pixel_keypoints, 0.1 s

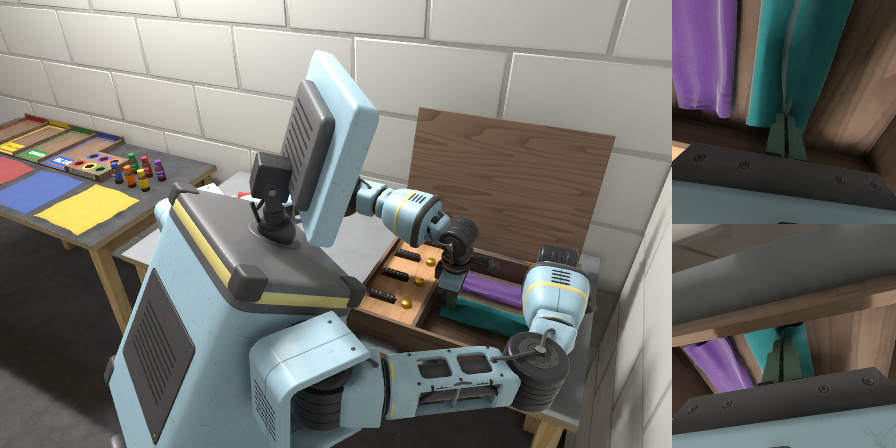R 468 244 1126, 6 79 61, -46 57 -68, 2. L 289 195 1208, 6 80 60, -46 56 -69, 2. Base. Camera 891, -3 -83 -56

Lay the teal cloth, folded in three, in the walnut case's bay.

R710593505700644502698651506 L620555505614612506616606502 B500500500
